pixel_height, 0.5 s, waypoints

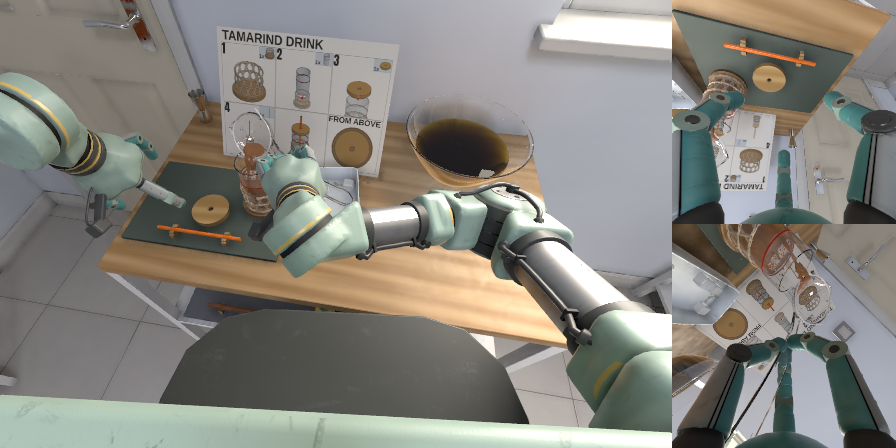R -81 404 404, -21 40 89, -27 -90 34, 0, tips 0 -5 145, 11 6 145, -5 3 145. L -323 430 370, -1 90 43, -84 22 -49, 100, tips 0 58 147, 50 -29 147, -50 -29 147. Base. Head 3 56. Camera 629, 0 83 56, 100 0 0

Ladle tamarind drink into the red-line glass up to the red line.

R284168219521500489538t500528478i466480468m534481465 L148185199500500500500t500500500i500500500m500500500 B500500500
